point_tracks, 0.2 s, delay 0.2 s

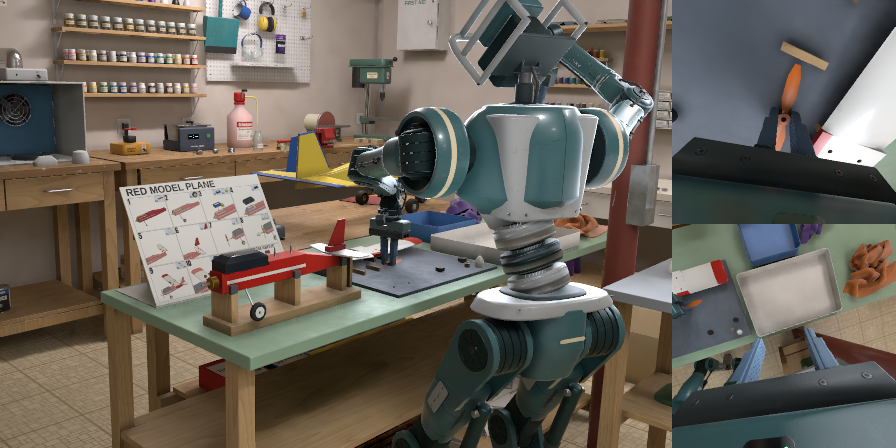R 567 -338 2053, -9 85 52, 75 -28 59, 56. L 151 106 2032, -2 98 18, -81 -12 58, 17. Base. Camera 517, 2 -98 -19
0: (540.3, 66.5, 1.991)
1: (522.6, 108.9, 2.031)
2: (538.1, 104.1, 2.076)
10: (388.9, 218.8, 2.010)
11: (382.2, 259.0, 2.042)
12: (393.1, 260.9, 2.021)
base: (0.000, 0.000, 0.000)

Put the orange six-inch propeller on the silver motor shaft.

0: (540.3, 66.5, 1.992)
1: (522.6, 108.9, 2.031)
2: (538.1, 104.1, 2.076)
10: (386.2, 207.9, 1.994)
11: (382.5, 249.0, 2.022)
12: (388.6, 250.0, 2.011)
